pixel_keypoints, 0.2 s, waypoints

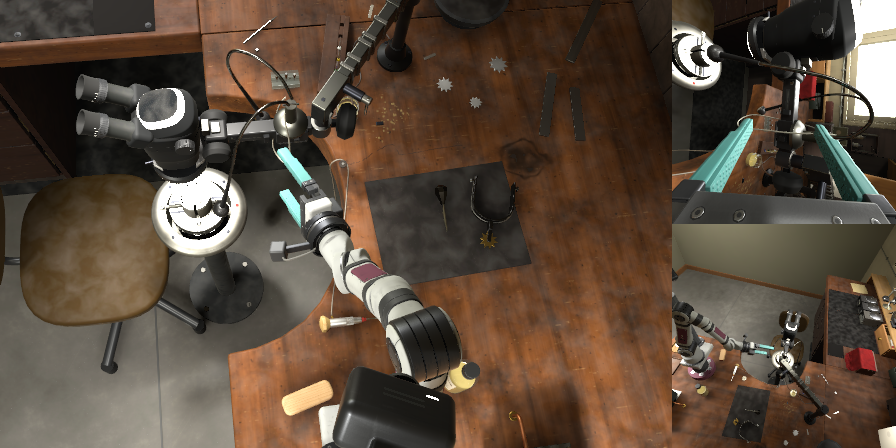R -85 -81 1170, -45 -62 64, 1 -73 -69, 80. Camera 2221, 6 -33 -94

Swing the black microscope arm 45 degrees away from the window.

R478491506445456502442391498
